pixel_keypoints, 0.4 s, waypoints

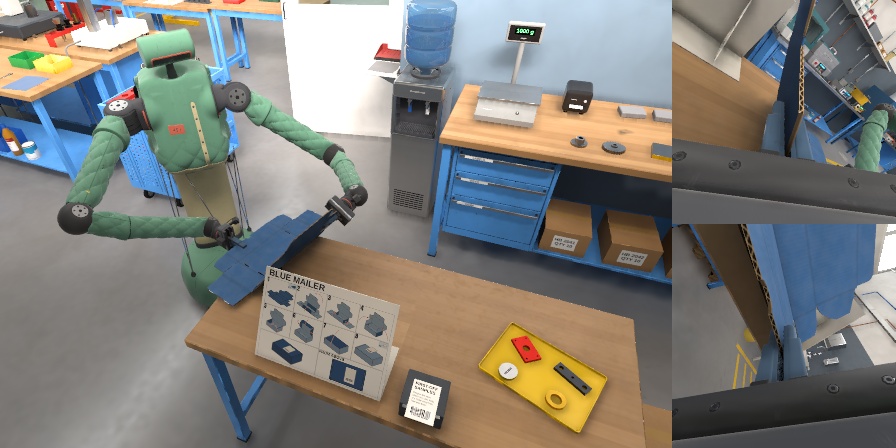R -375 92 1759, 79 38 -48, -4 -76 -65, 3. L -44 1 1626, -62 55 -56, -71 -70 10, 2. Base. Camera 1212, -4 -76 -65

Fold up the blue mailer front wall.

R389517504409536502409533506 L491459520470484522472485520 B500500500
